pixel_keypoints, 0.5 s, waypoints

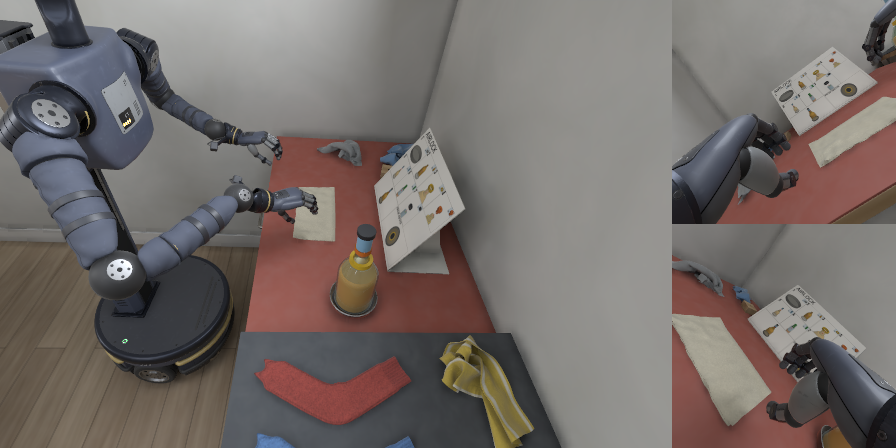R -105 -32 1037, 33 54 78, 79 -61 9, 50, tips 15 14 124, 21 79 125, 4 79 125, -12 79 122, -28 81 109. L -227 -234 1251, 58 65 48, -80 39 45, 29, tips 15 -25 124, 21 -69 125, 4 -69 126, -12 -70 122, -27 -72 110. Base. Camera 1572, 8 -72 -69

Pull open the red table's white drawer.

R467424567469475550478455573t500500500i500500500m500500500r500500500l500500500 L382404509406443506415429498t500500500i500500500m500500500r500500500l500500500 B500500500
